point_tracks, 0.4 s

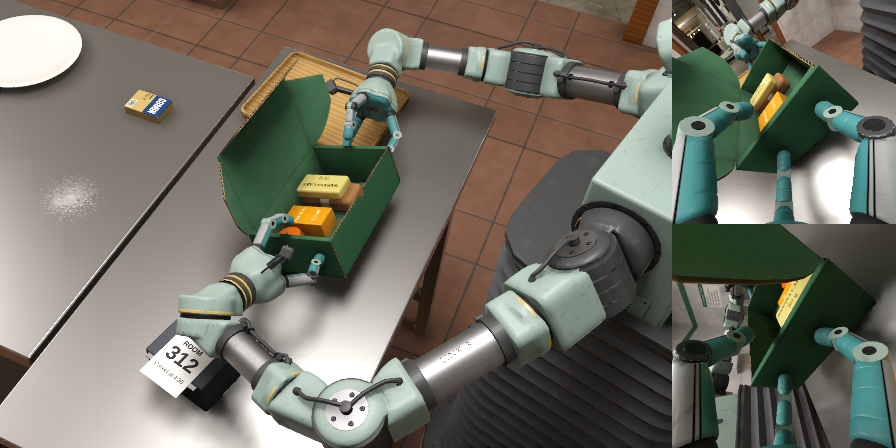R 43 -144 1472, -29 87 -41, 43 50 75, 73, tips 0 -45 147, 38 24 146, -38 23 147. L -70 39 1303, 50 -40 77, 84 44 -32, 75, tips 0 47 147, 39 -23 146, -39 -22 147. Base. Camera 2019, 3 -64 -77
0: (374.8, 96.1, 1.522)
1: (347.5, 132.3, 1.437)
2: (367.9, 160.6, 1.507)
3: (0.000, -0.045, 0.147)
4: (0.038, 0.024, 0.146)
5: (-0.038, 0.023, 0.147)
10: (251.5, 279.0, 1.211)
11: (316.7, 259.5, 1.288)
12: (269.9, 233.9, 1.318)
13: (0.000, 0.047, 0.147)
14: (0.039, -0.023, 0.146)
15: (-0.039, -0.022, 0.147)
base: (0.000, 0.000, 0.000)

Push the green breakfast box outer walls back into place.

0: (388.8, 111.5, 1.517)
1: (363.3, 149.3, 1.432)
2: (371.6, 175.2, 1.514)
4: (0.041, 0.015, 0.146)
5: (-0.043, 0.019, 0.148)
10: (273.6, 297.0, 1.228)
11: (327.0, 274.3, 1.319)
12: (289.7, 246.0, 1.326)
13: (0.000, 0.041, 0.147)
15: (-0.035, -0.022, 0.147)
